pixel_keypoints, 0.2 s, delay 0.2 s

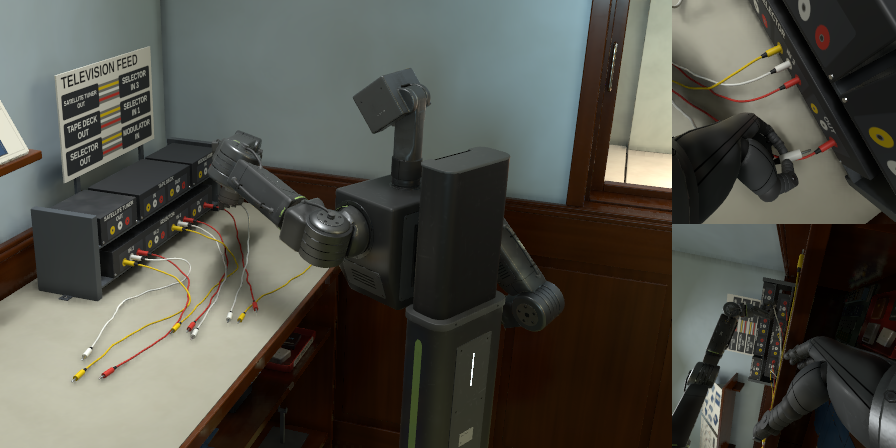R 93 118 2207, -63 -28 -72, -73 -9 68, 81, tips 13 -11 103, 18 89 104, 4 90 105, -10 90 102, -23 87 86. L -293 -66 2396, -14 26 96, 29 -91 29, 1, tips 15 -28 90, 16 -46 92, 5 -37 55, -8 -36 49, -18 -35 44. Base. Camera 892, 3 -93 -36

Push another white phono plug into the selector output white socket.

R564587500552574500521566500t500500500i500500500m499500500r500500500l500501500 L386465509381474508380480509t501496499i501504498m500500501r500500500l500500500 B500500500
